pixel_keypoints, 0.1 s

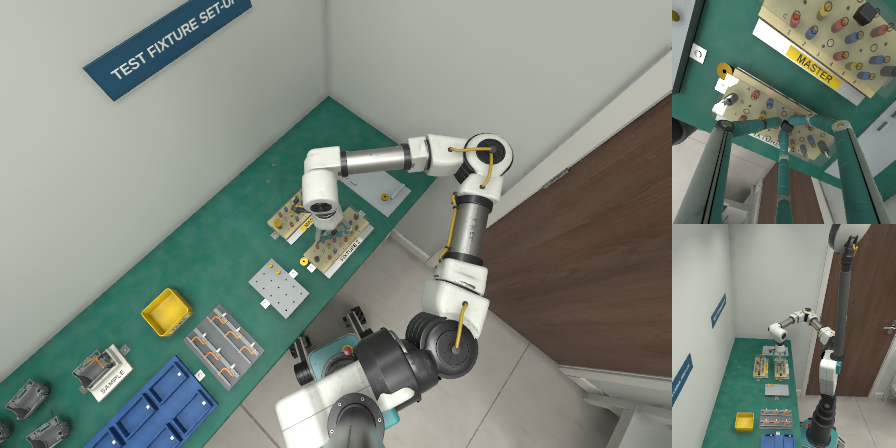R -9 29 930, 9 33 94, 64 -74 20, 12, tips 0 -10 198, 13 7 199, -11 6 200. Base. Camera 938, 0 -36 -93

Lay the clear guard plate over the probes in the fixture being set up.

R492492500492520499500504501t500494501i504503500m496503500 B500500500
